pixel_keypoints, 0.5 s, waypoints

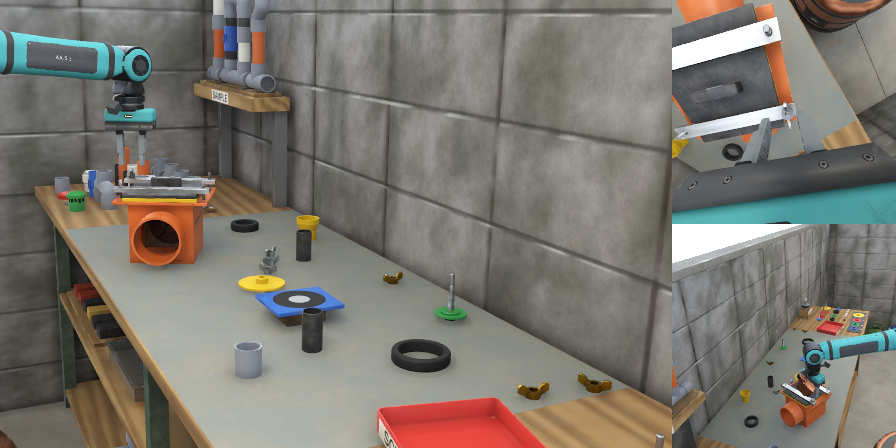R -485 -153 1962, -2 97 24, -100 -1 -3, 36. Camera 547, 2 -97 -24

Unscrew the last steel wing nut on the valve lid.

R294347505307421505283421505
